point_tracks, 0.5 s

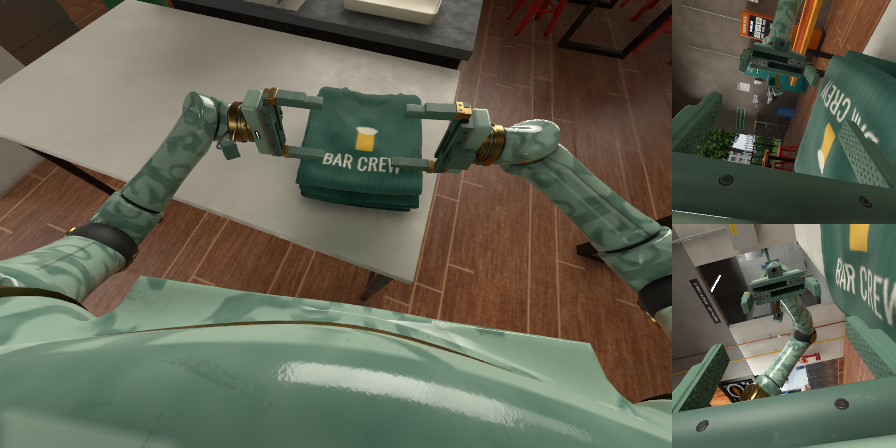R 123 -152 406, -99 -10 9, 4 41 91, 110. L -35 -171 417, 99 13 -2, -3 40 92, 110. Base. Head 8 66. Camera 486, 0 -41 -91
0: (472.1, 143.8, 0.395)
1: (412.5, 108.0, 0.347)
2: (395.6, 162.9, 0.466)
10: (253.0, 123.4, 0.420)
11: (317.7, 154.9, 0.477)
12: (314.5, 99.6, 0.358)
base: (0.000, 0.000, 0.000)
head: (0.141, 1.150)

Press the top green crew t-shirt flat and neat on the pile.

0: (466.1, 123.1, 0.414)
1: (408.8, 86.2, 0.366)
2: (393.4, 144.4, 0.484)
10: (263.6, 104.5, 0.438)
11: (324.7, 137.0, 0.495)
12: (324.0, 78.7, 0.376)
